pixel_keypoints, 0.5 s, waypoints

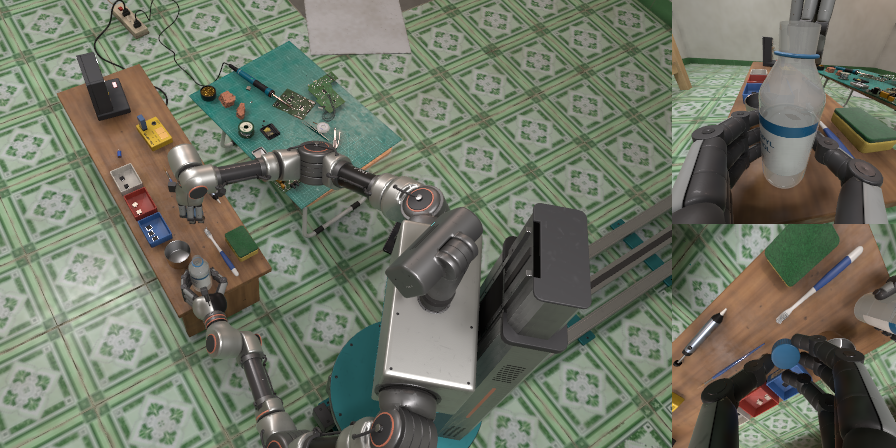R -403 -37 1822, -8 52 85, -2 85 -52, 24, tips 0 -19 144, 23 17 146, 0 23 146, -23 3 145. L -383 148 1796, -39 -69 60, 92 -29 27, 48, tips 0 36 145, 23 -27 146, 0 -29 146, -23 -29 146. Base. Camera 1983, 8 -52 -85

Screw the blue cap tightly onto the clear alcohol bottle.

R353454455355486453362494461t500507498i500495498m500493498r500500499 L375627500373572499355581501t500470491i500516496m500515497r500517496 B500500500
